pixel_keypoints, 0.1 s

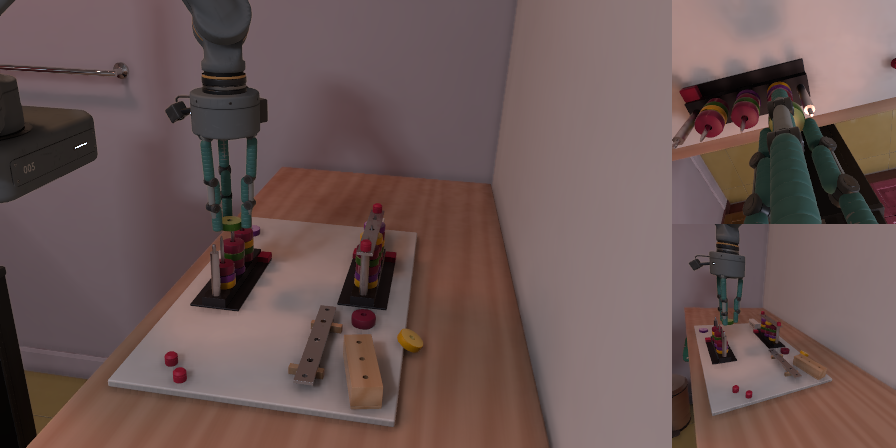R -167 -10 938, -3 92 38, 34 37 -87, 36. Base. Camera 504, 3 -93 -38

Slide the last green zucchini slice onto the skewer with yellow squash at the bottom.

R389380502389481500396499504 B500500500
